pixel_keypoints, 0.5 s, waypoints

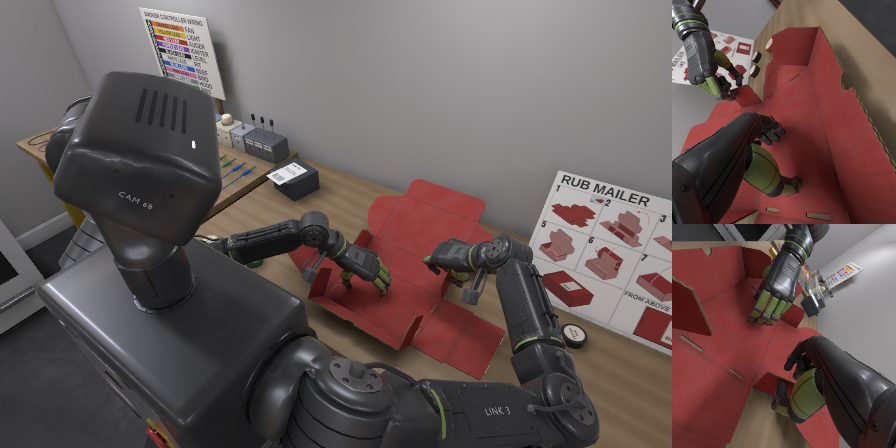R 254 125 963, 13 54 83, -78 -46 42, 10, tips 18 29 106, 18 64 107, 6 44 72, -10 41 61, -22 40 56. L 71 160 1024, 12 62 77, -95 -15 27, 68, tips 15 -7 124, 20 -93 125, 4 -87 125, -12 -88 122, -28 -90 109. Base. Camera 797, -6 -77 -64

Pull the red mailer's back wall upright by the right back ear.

R614529486614574485601562488t500500500i500500500m500500503r500500504l501500503 L523559508510593506541603511t501500500i500503501m500500500r500500500l500500500 B500500500
